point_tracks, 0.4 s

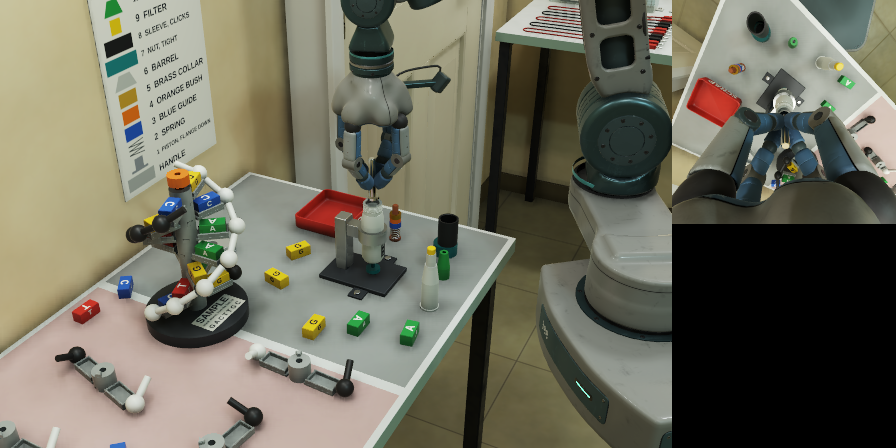R 53 -71 1169, 3 86 52, -60 43 -68, 4, tips 0 -11 157, 12 0 157, 0 12 157, -11 0 157. Base. Camera 727, -3 -85 -52
0: (370.8, 96.5, 1.107)
1: (376.0, 170.9, 1.177)
2: (366.6, 177.4, 1.161)
3: (0.000, -0.011, 0.157)
4: (0.012, 0.000, 0.157)
5: (0.000, 0.012, 0.157)
6: (-0.011, 0.000, 0.157)
base: (0.000, 0.000, 0.000)

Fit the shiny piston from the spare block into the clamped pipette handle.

0: (370.9, 103.1, 1.112)
1: (375.4, 177.4, 1.181)
2: (367.6, 182.9, 1.167)
3: (0.000, 0.000, 0.151)
4: (-0.006, 0.000, 0.146)
5: (0.000, -0.006, 0.147)
6: (0.006, 0.000, 0.146)
